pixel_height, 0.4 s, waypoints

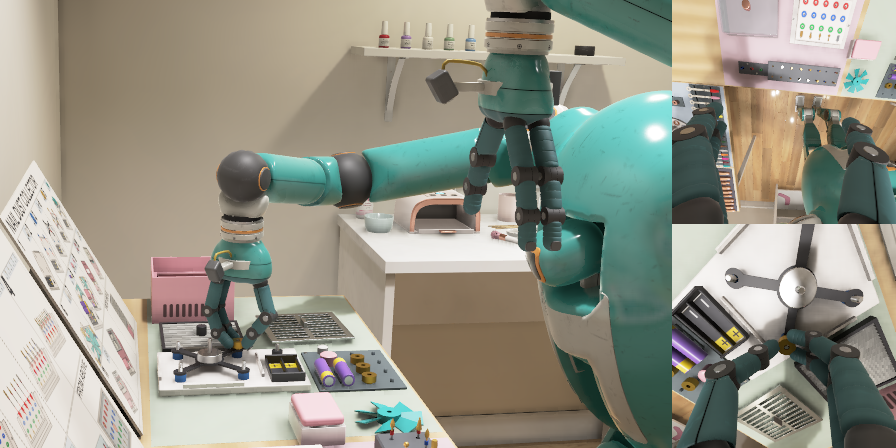R -119 440 1262, 0 100 1, -93 -1 37, 8, tips 0 -13 144, 12 11 146, -12 13 146. L 161 163 834, 0 100 0, -25 0 97, 126, tips 0 75 145, 12 -74 147, -12 -74 147. Base. Camera 481, 1 21 98, 100 -4 0

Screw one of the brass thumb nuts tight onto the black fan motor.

R238336042499514501492t500520489i500485493m500481492 L503214319 B500500500
